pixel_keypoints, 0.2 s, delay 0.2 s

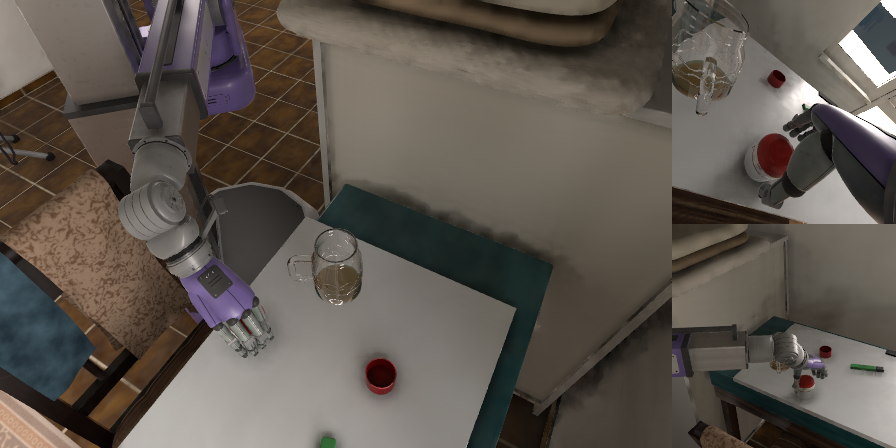R -146 154 696, 4 64 77, 76 48 -44, 82, tips 15 -1 122, 21 96 121, 4 96 123, -12 97 120, -28 96 101. Camera 704, -3 -64 -77

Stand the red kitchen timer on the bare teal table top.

R398600545395630536433681542t500500500m500500500l500501500
